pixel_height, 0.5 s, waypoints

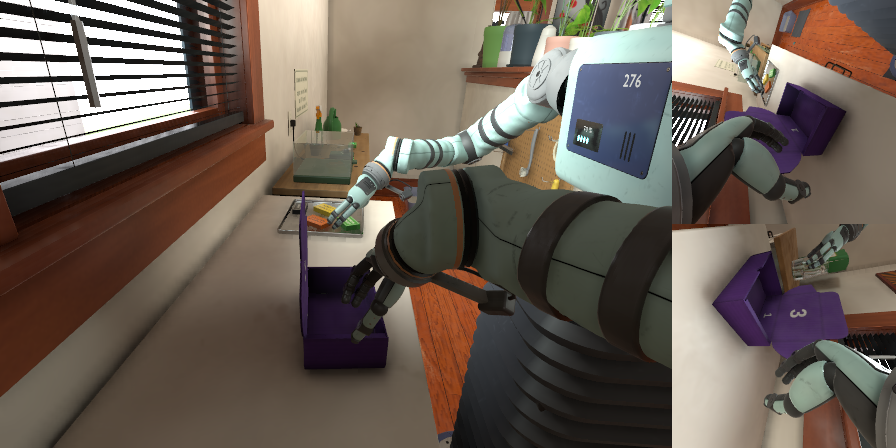R 12 307 728, -60 79 12, -37 -14 -92, 25, tips 12 20 105, 18 58 105, 3 58 105. L 31 268 349, -43 90 -2, 4 0 -100, 53, tips 12 -7 104, 18 -72 105, 4 -72 105. Base. Camera 424, 1 40 92, 100 -2 0

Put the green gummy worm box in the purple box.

R341206117485531475531t500483500i500517500m500517500 L355314155500500500501t500501500i500499500m500499500 B500500500
